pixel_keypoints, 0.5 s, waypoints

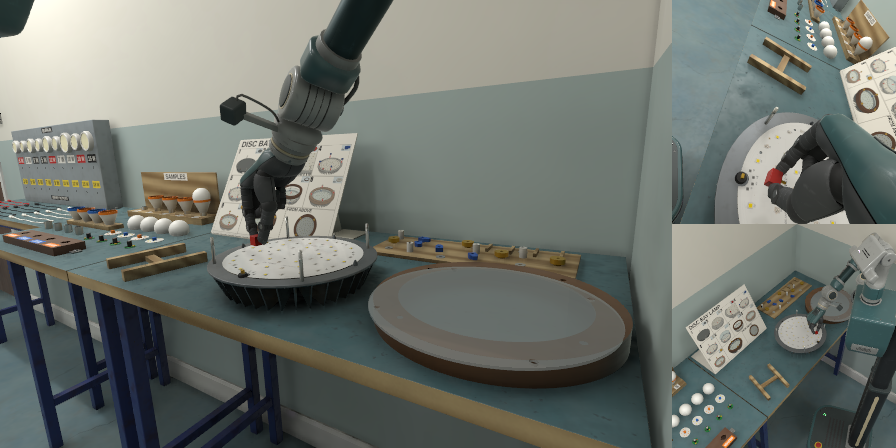R -121 15 615, -5 99 13, -63 -14 77, 3, tips 15 34 124, 16 59 125, 7 45 63, -10 42 56, -22 42 51. Base. Camera 249, -5 -98 -21

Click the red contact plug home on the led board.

R410422470414543471406540461t504528487i506472486m500499501r499499501l501500500 B500500500
